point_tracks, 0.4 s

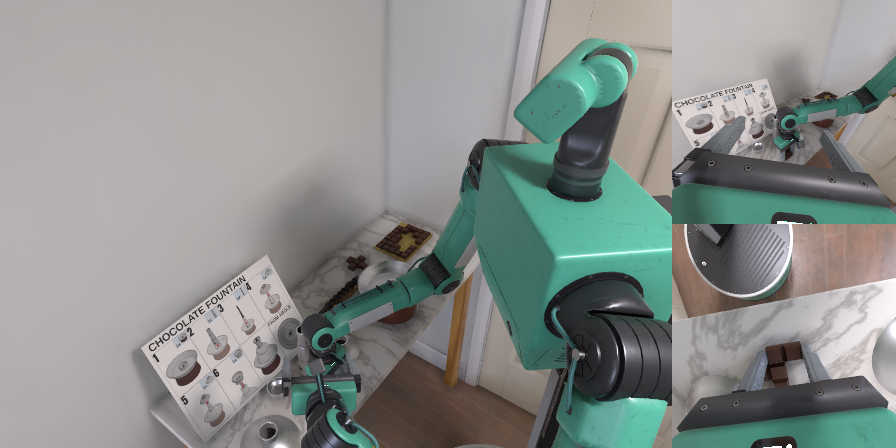R -8 445 1331, 17 85 50, -63 49 -61, 51. L -35 267 951, -13 -32 94, 99 -2 13, 110. Base. Camera 1163, -5 -81 -59
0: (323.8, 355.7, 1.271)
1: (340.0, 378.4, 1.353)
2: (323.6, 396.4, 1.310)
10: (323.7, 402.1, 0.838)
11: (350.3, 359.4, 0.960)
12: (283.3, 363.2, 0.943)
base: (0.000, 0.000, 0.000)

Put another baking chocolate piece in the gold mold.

0: (323.5, 353.6, 1.267)
1: (339.3, 377.1, 1.347)
2: (323.9, 394.0, 1.307)
10: (323.7, 402.0, 0.839)
11: (350.3, 359.4, 0.960)
12: (283.3, 363.1, 0.943)
